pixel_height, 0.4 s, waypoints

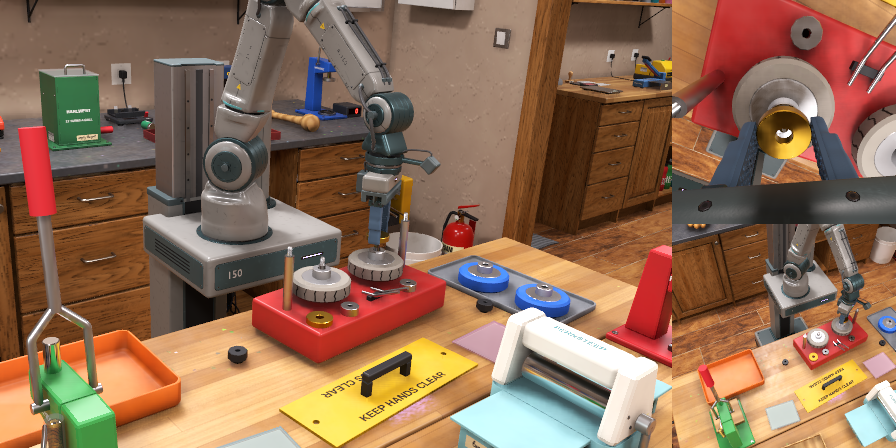R 108 451 1244, 1 100 -1, -31 -1 -95, 42. Base. Camera 599, 2 33 94, 100 -7 0

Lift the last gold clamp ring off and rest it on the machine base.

R383220173500500500490 B500500500
